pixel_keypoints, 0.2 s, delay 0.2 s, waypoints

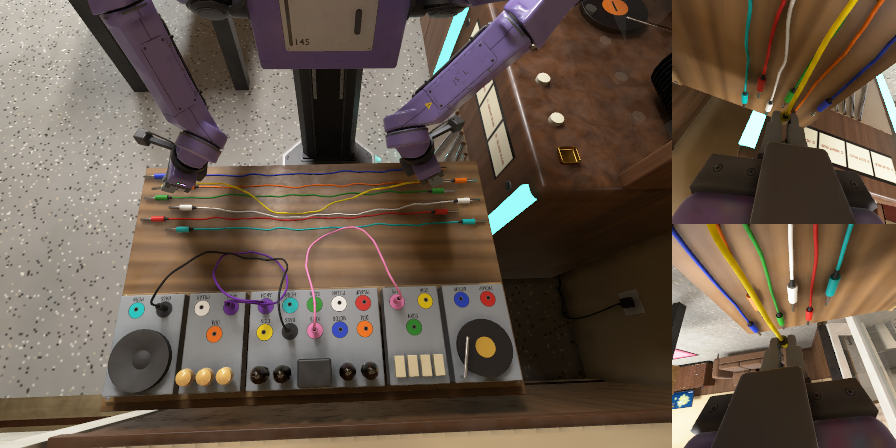R -384 -92 802, -63 31 71, 3 93 -37, 11. L 232 -108 819, 49 32 81, -21 -86 47, 11. Base. Camera 802, 2 -37 -93

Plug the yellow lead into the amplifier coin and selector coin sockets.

R360402426363438458362450463 L586393440590434452593444457 B500500500
